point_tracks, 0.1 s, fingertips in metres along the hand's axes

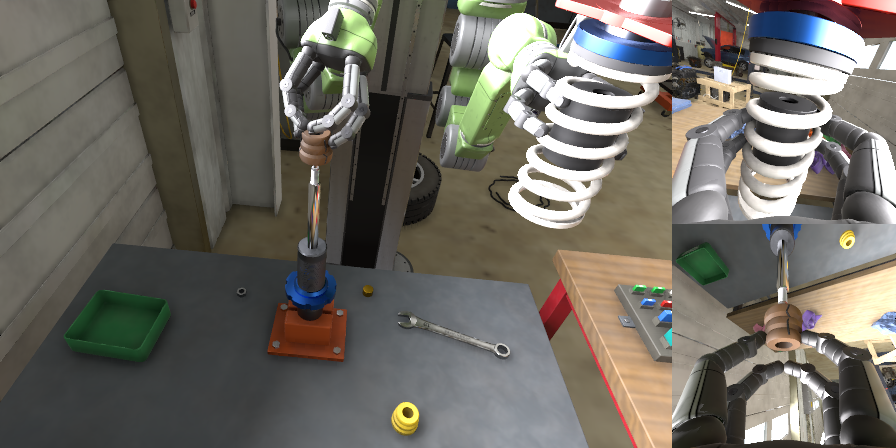R -29 -123 533, -31 95 5, 91 32 -27, 34, tips 19 -25 146, 18 25 146, -18 7 141, -18 -8 141. L 262 -107 433, -8 65 -75, -97 -24 -10, 56, tips 17 37 145, 18 -35 146, -18 -51 147, -18 39 145. Base. Camera 726, 6 -75 -65
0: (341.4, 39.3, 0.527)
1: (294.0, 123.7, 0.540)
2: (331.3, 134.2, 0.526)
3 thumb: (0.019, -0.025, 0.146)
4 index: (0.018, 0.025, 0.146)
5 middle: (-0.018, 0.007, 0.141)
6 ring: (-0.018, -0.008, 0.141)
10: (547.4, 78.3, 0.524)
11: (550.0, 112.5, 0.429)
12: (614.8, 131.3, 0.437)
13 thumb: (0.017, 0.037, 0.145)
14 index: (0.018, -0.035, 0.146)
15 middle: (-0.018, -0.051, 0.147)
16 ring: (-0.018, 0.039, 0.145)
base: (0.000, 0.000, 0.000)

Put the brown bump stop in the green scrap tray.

0: (330.7, 17.5, 0.510)
1: (287.2, 106.4, 0.521)
2: (315.2, 113.9, 0.510)
3 thumb: (0.019, -0.010, 0.141)
4 index: (0.018, 0.004, 0.139)
5 middle: (-0.018, 0.006, 0.141)
6 ring: (-0.018, -0.006, 0.140)
10: (547.7, 74.8, 0.522)
11: (557.0, 109.7, 0.428)
12: (609.4, 124.8, 0.435)
13 thumb: (0.018, 0.005, 0.135)
14 index: (0.018, 0.017, 0.120)
15 middle: (-0.018, 0.013, 0.124)
16 ring: (-0.018, -0.018, 0.119)
